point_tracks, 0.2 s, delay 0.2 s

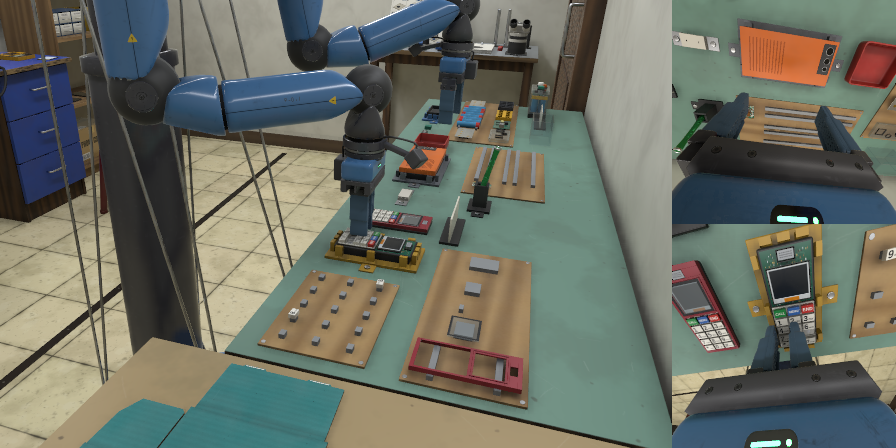R 42 1 951, -2 91 42, -31 40 -87, 19. L 252 -245 1257, -2 91 42, 36 -39 85, 94. Base. Camera 440, 2 -91 -42
0: (363.4, 154.9, 0.901)
1: (363.4, 219.1, 0.968)
2: (357.2, 228.4, 0.934)
10: (454.9, 55.9, 1.207)
11: (453.7, 106.3, 1.306)
12: (444.1, 117.9, 1.209)
base: (0.000, 0.000, 0.000)

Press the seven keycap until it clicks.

0: (362.7, 152.1, 0.897)
1: (362.8, 216.8, 0.964)
2: (356.5, 226.0, 0.930)
10: (454.9, 55.8, 1.206)
11: (453.7, 106.3, 1.306)
12: (444.1, 117.8, 1.209)
